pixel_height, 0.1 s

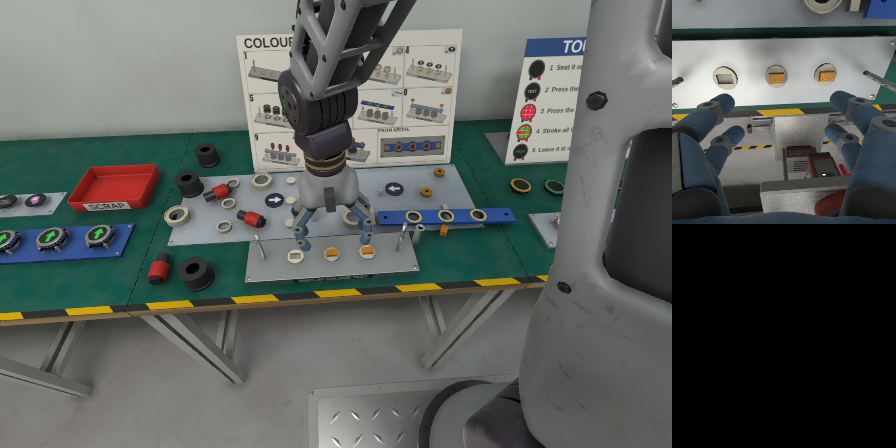R -3 438 334, 8 99 -8, 99 -7 9, 91, tips 18 -55 147, 18 52 147, -18 52 147, -18 -51 147. Base. Head -4 51. Camera 546, 0 78 63, 100 0 0

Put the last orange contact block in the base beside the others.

R340226124500501501485t500507500i500489500m500489500r500512500 B500500500
